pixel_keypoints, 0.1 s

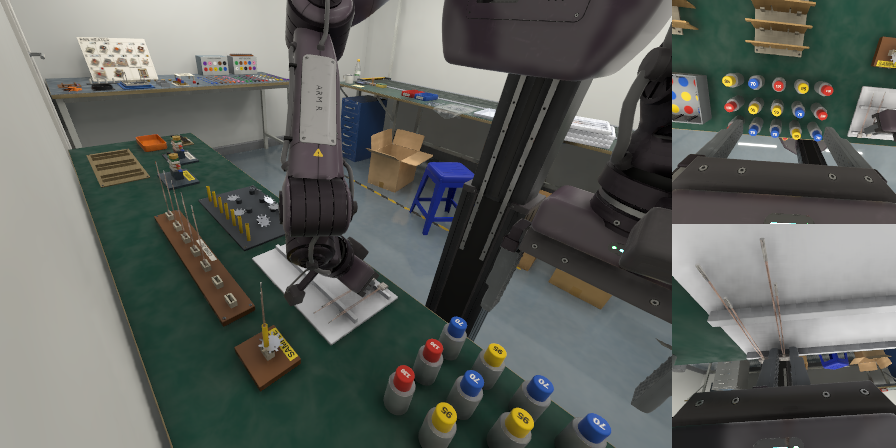R 55 110 593, 45 43 78, -65 -45 61, 14. L 195 99 263, -6 83 55, -65 -45 61, 110. Base. Camera 430, 6 -84 -54

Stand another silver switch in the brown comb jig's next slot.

R500543487532582492522569486 L807496500651603500819757500 B500500500
